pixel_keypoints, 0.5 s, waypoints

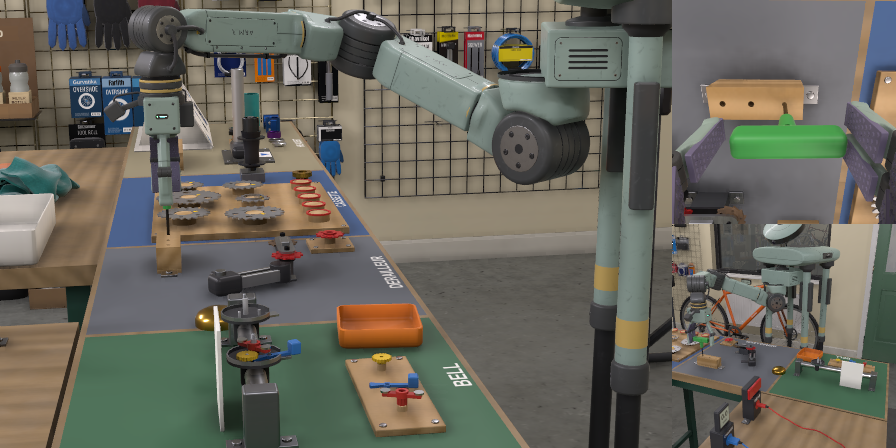R -260 -50 1716, 1 97 23, -14 -23 96, 90. Base. Camera 452, -1 -97 -23

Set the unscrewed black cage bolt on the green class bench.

R326298495330426495330407495 B500500500
